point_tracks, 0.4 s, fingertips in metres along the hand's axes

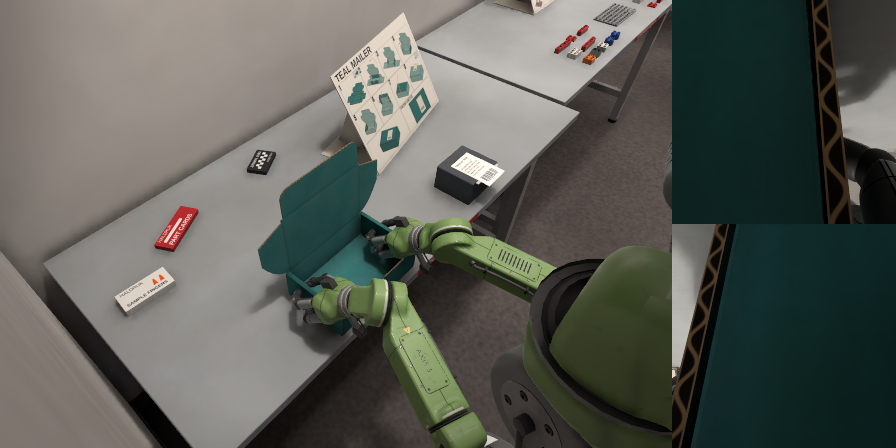R 103 30 1144, -48 -1 88, -73 56 -39, 2, tips 18 -9 145, 18 9 141, -18 9 143, -18 -9 146. L -65 158 1022, -59 9 80, -64 55 -53, 5, tips 17 6 145, 18 -16 144, -18 -15 146, -18 5 145. Base. Camera 893, -2 -68 -73
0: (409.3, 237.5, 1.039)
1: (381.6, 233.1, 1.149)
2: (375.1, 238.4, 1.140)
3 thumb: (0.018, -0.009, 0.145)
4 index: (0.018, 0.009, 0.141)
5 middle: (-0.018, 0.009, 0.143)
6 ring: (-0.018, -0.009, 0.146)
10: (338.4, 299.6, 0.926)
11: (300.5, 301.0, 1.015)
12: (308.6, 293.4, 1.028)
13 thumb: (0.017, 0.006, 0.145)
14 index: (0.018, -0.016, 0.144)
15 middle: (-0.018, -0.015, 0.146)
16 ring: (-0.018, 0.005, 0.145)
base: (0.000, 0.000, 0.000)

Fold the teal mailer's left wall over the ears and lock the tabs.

0: (411.7, 240.4, 1.048)
1: (381.8, 235.7, 1.155)
2: (376.1, 240.4, 1.146)
3 thumb: (0.018, 0.021, 0.125)
4 index: (0.018, -0.020, 0.122)
5 middle: (-0.018, -0.028, 0.117)
6 ring: (-0.018, 0.032, 0.113)
10: (339.3, 308.1, 0.942)
11: (302.6, 307.1, 1.033)
12: (308.8, 301.2, 1.043)
13 thumb: (0.018, -0.002, 0.142)
14 index: (0.018, -0.012, 0.143)
15 middle: (-0.018, -0.002, 0.141)
16 ring: (-0.018, -0.004, 0.141)
